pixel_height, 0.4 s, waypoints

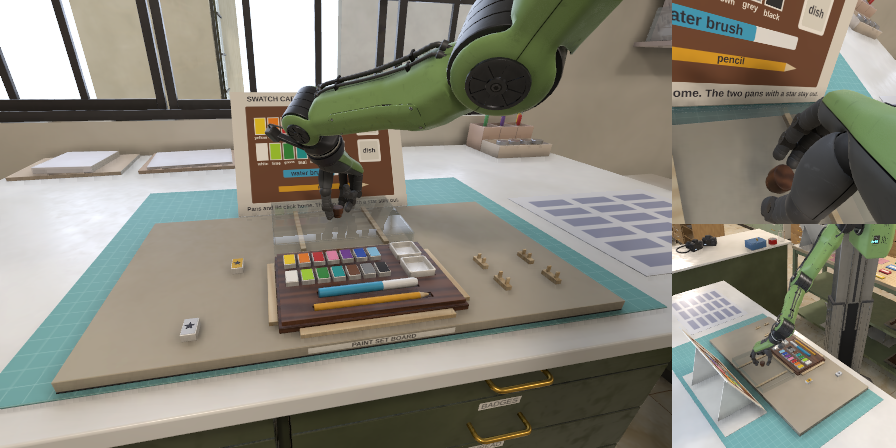R 7 270 623, 0 100 0, 57 0 82, 36, tips 15 21 124, 24 72 126, 6 73 125, -10 40 66. Camera 337, 1 44 90, 100 -1 0

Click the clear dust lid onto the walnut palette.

R337207067500500500490t500508500i500492500m500492500r500500500
